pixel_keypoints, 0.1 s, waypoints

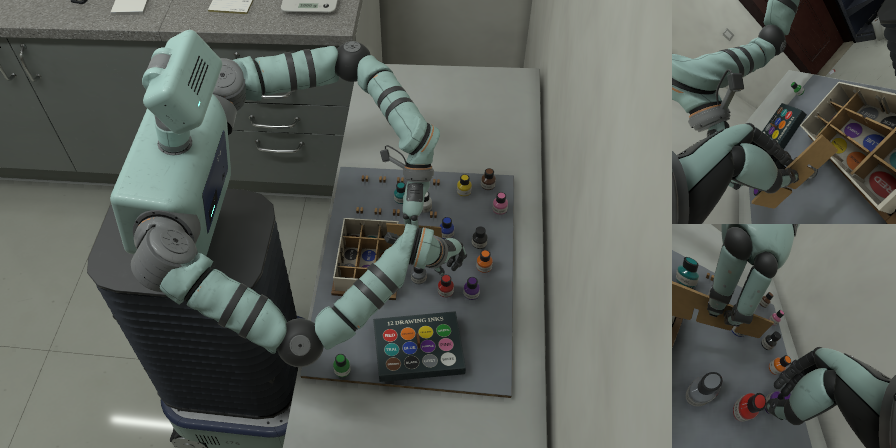R 238 93 1655, 9 62 78, 80 -51 31, 14, tips 12 26 104, 17 52 105, 3 52 105. L 169 6 1697, 12 63 77, 15 -77 62, 0, tips 12 -33 104, 17 -44 105, 3 -45 105. Base. Camera 1482, -9 -62 -78

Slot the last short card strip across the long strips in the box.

R610513500604568501613558500t500501500i500500500m500500500 L551454499553499501552513499t502489495i500507497m500502499 B500500500
